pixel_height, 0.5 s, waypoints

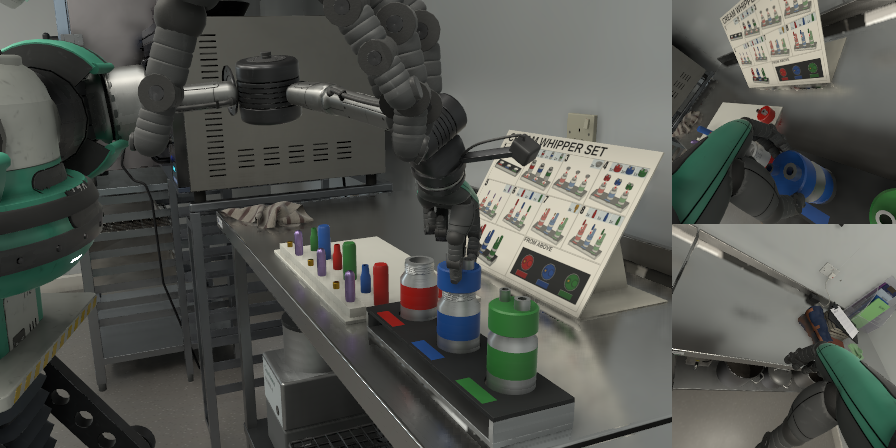R -28 28 287, -1 100 0, 99 1 -13, 96, tips 15 -12 123, 21 106 124, 4 106 125, -13 107 122, -28 104 102. L 157 270 819, 0 100 0, -36 0 -93, 50, tips 16 -14 124, 25 -78 125, 6 -80 125, -10 -43 56, -22 -41 51. Base. Camera 426, -1 25 97, 100 3 0

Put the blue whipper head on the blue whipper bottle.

R275127398 L459268150500500500485t502471493i498516497m500515496r500500500l501501501
